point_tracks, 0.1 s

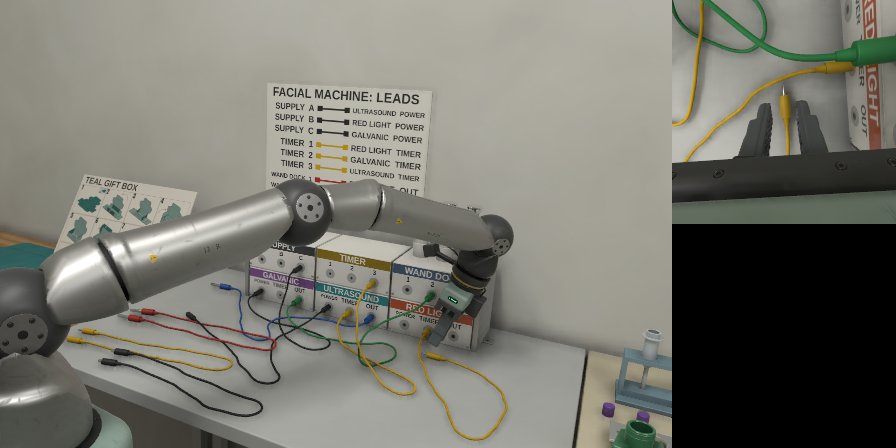R 195 213 1061, -34 86 38, 48 -19 86, 23. Base. Camera 509, 4 -97 -25
0: (464.4, 283.5, 1.016)
1: (433.6, 339.2, 1.043)
2: (440.8, 331.1, 1.080)
base: (0.000, 0.000, 0.000)

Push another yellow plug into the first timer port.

0: (463.3, 294.4, 1.021)
1: (432.7, 349.3, 1.050)
2: (440.0, 340.7, 1.086)
